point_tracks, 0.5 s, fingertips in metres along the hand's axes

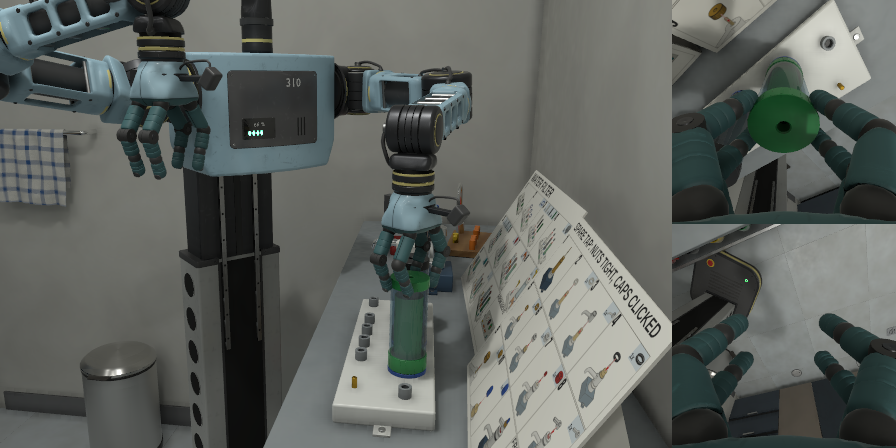R -226 -82 793, -1 97 25, -46 22 -86, 56, tips 19 -36 131, 19 36 131, -19 36 131, -19 -36 131. L 109 83 863, 0 97 25, -73 17 -66, 40, tips 19 27 130, 19 -28 130, -19 -30 131, -19 29 131. Base. Camera 464, 0 -97 -24
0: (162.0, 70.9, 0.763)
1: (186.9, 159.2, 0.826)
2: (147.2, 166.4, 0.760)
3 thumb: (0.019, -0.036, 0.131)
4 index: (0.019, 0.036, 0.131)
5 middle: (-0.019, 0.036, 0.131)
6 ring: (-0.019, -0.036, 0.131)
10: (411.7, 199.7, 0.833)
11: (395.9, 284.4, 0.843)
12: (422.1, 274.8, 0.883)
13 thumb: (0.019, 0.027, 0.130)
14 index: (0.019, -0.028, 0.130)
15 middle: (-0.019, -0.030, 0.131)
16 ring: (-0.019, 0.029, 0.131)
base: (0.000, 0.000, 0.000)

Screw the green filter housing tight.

0: (161.0, 70.8, 0.763)
1: (186.3, 159.1, 0.826)
2: (146.1, 166.4, 0.760)
4 index: (0.019, 0.037, 0.131)
6 ring: (-0.019, -0.037, 0.131)
10: (408.9, 200.2, 0.834)
11: (392.3, 278.2, 0.872)
12: (421.8, 281.8, 0.856)
13 thumb: (0.019, 0.018, 0.128)
14 index: (0.020, -0.011, 0.125)
15 middle: (-0.018, -0.011, 0.126)
16 ring: (-0.019, 0.011, 0.126)
